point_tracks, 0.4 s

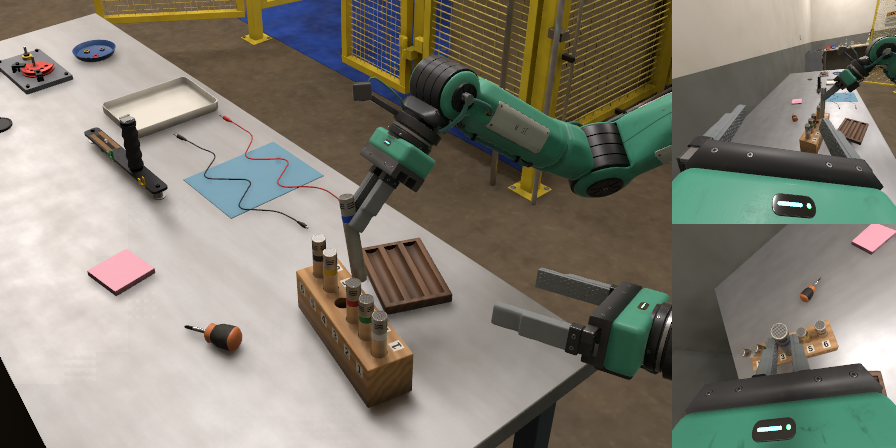R 27 -8 1146, -56 83 9, -33 -32 89, 19. L 189 72 845, -84 -25 48, 53 -22 82, 110. Camera 874, -2 -80 -60
0: (405.7, 142.4, 1.135)
1: (360.1, 222.0, 1.129)
2: (350.0, 212.9, 1.163)
10: (651.8, 333.6, 0.787)
11: (549.2, 278.1, 0.898)
12: (502.8, 316.5, 0.792)

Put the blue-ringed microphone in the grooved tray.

0: (404.9, 132.0, 1.168)
1: (365.0, 210.8, 1.162)
2: (362.4, 209.4, 1.181)
10: (651.9, 333.6, 0.787)
11: (549.3, 278.1, 0.898)
12: (503.0, 316.4, 0.792)
